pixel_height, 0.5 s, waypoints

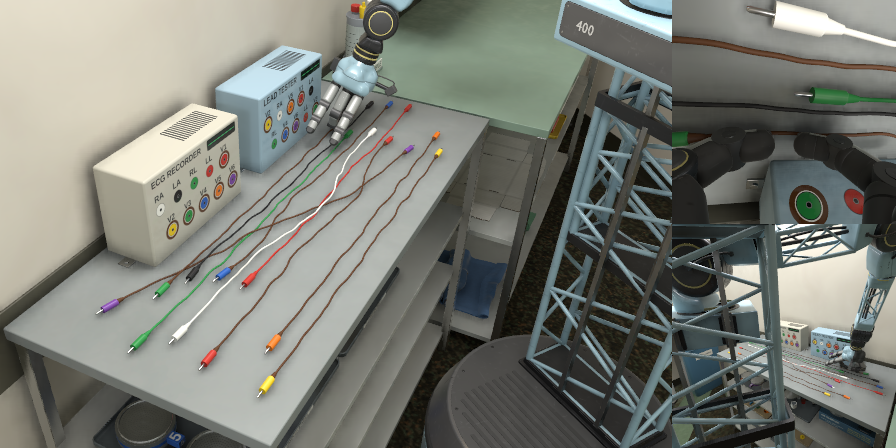R 29 781 1540, -34 94 -6, -28 -16 -95, 15, tips 0 -20 157, 30 125 156, 0 19 160, -30 125 157. Base. Camera 790, 2 57 82, 100 -4 0

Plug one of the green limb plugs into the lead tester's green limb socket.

R335121013500500500504t500496503i500501499m500500500r500501499 B500500500
